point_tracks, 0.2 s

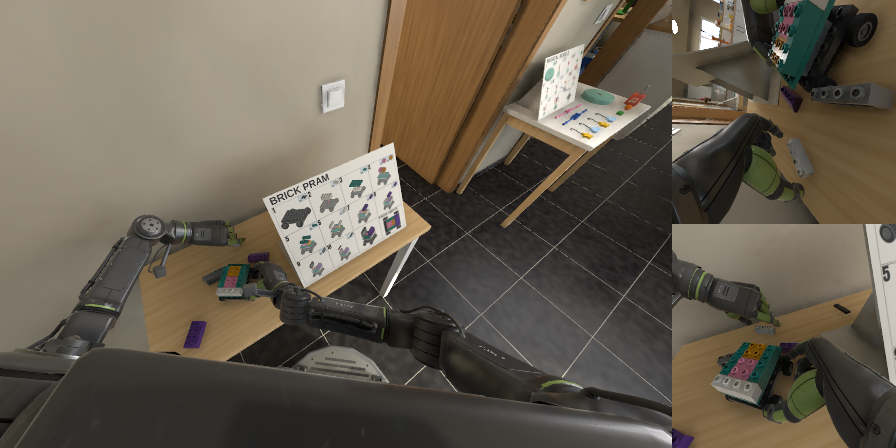R -244 173 657, -73 41 54, -2 -81 59, 50, tips 17 3 125, 16 94 126, 7 44 67, -10 41 59, -21 40 54. L -356 51 740, 1 7 100, -100 -3 1, 54, tips 14 0 124, 15 -94 125, 6 -44 74, -10 -41 66, -22 -39 60. Base. Camera 1424, 0 -59 -81
0: (275.8, 269.7, 0.592)
1: (249.3, 293.8, 0.637)
2: (254.2, 270.7, 0.678)
3: (0.017, 0.003, 0.125)
4: (0.016, 0.094, 0.126)
5: (0.007, 0.044, 0.067)
6: (-0.010, 0.041, 0.059)
7: (-0.021, 0.040, 0.054)
10: (206.0, 238.1, 0.620)
11: (216.1, 238.0, 0.740)
12: (238.3, 238.7, 0.739)
13: (0.014, 0.000, 0.124)
14: (0.015, -0.094, 0.125)
15: (0.006, -0.044, 0.074)
16: (-0.010, -0.041, 0.066)
17: (-0.022, -0.039, 0.060)
base: (0.000, 0.000, 0.000)

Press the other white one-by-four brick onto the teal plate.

0: (276.2, 270.4, 0.596)
1: (250.6, 292.0, 0.645)
2: (254.4, 273.9, 0.678)
3: (0.013, 0.010, 0.125)
4: (0.016, 0.086, 0.127)
5: (0.007, 0.043, 0.066)
10: (208.4, 240.9, 0.632)
11: (217.9, 240.4, 0.752)
12: (239.8, 241.1, 0.751)
13: (0.015, 0.000, 0.124)
17: (-0.021, -0.039, 0.059)
